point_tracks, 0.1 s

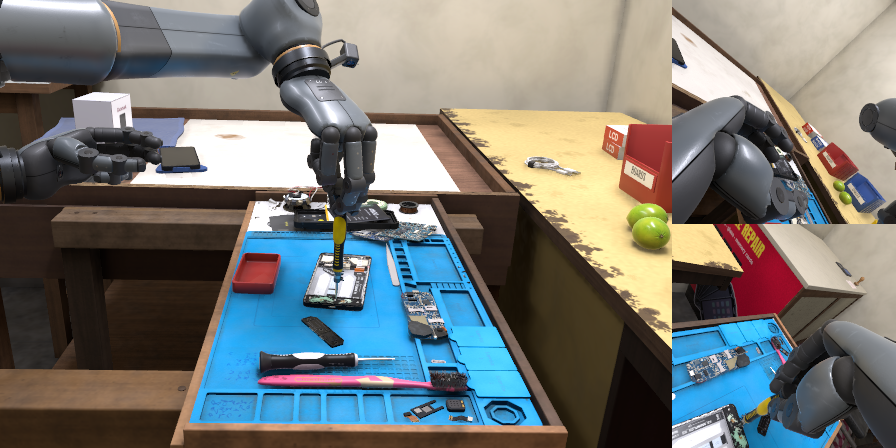R 8 -26 688, -1 96 28, 53 24 -82, 4, tips 17 34 123, 24 55 125, 6 56 124, -14 43 56. L -236 -82 763, 99 11 -2, -6 40 -91, 42, tips 17 -17 124, 26 -76 124, 6 -75 124, -13 -41 66. Camera 353, 3 -93 -36
0: (343.7, 87.8, 0.655)
1: (336.5, 197.0, 0.698)
2: (348.3, 201.6, 0.678)
3: (0.017, 0.034, 0.123)
4: (0.024, 0.055, 0.125)
5: (0.006, 0.056, 0.124)
6: (-0.014, 0.043, 0.056)
10: (43.9, 145.5, 0.765)
11: (131.9, 163.7, 0.734)
12: (149.4, 148.1, 0.791)
13: (0.017, -0.017, 0.124)
14: (0.026, -0.076, 0.124)
15: (0.006, -0.075, 0.124)
16: (-0.013, -0.041, 0.066)

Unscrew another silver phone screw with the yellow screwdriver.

0: (343.0, 87.1, 0.655)
1: (337.0, 196.6, 0.697)
2: (346.8, 200.4, 0.680)
3: (0.017, 0.041, 0.120)
4: (0.024, 0.051, 0.123)
5: (0.006, 0.052, 0.122)
6: (-0.013, 0.043, 0.056)
10: (43.8, 145.5, 0.765)
11: (131.9, 163.7, 0.734)
12: (149.4, 148.1, 0.791)
13: (0.017, -0.017, 0.123)
14: (0.027, -0.076, 0.124)
15: (0.006, -0.076, 0.124)
